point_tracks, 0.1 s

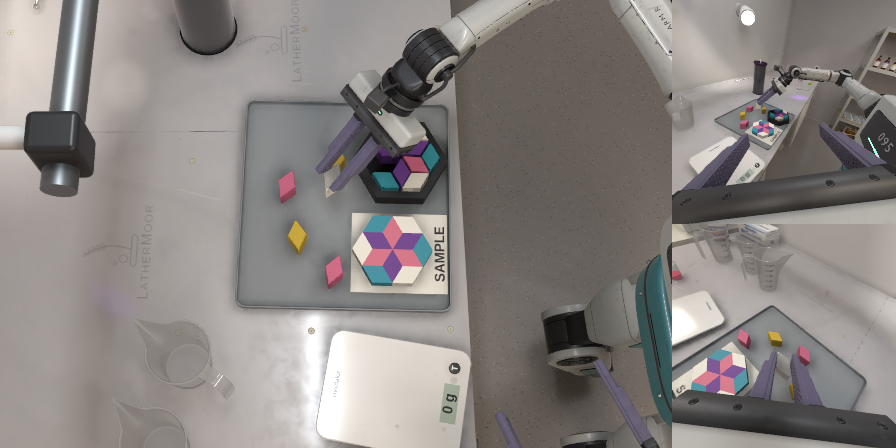R -6 -76 1507, -53 61 59, -59 -76 26, 25. L 273 218 1225, -30 -72 62, 85 -50 -18, 128. Camera 2414, 0 -32 -95
0: (374.3, 121.5, 1.437)
1: (339.9, 184.7, 1.501)
2: (322.7, 162.7, 1.513)
10: (597.2, 481.3, 1.150)
11: (604.9, 368.3, 1.212)
12: (500.7, 424.0, 1.238)

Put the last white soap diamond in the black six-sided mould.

0: (386.0, 101.4, 1.448)
1: (357.4, 168.0, 1.511)
2: (338.7, 151.1, 1.520)
10: (597.4, 481.1, 1.150)
11: (605.0, 368.2, 1.212)
12: (500.9, 424.0, 1.237)
